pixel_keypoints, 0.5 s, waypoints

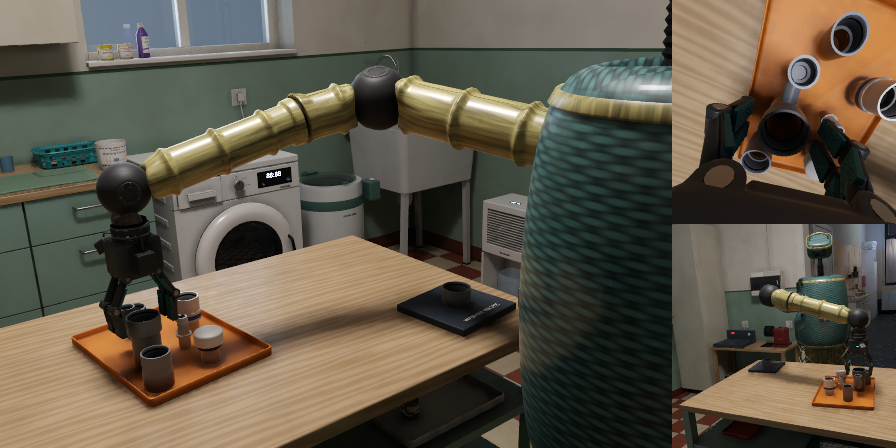R -332 164 1123, 5 96 29, 74 -23 64, 82. Base. Camera 561, -4 -96 -29

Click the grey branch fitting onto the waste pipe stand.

R299549502291655513325637491 B500500500
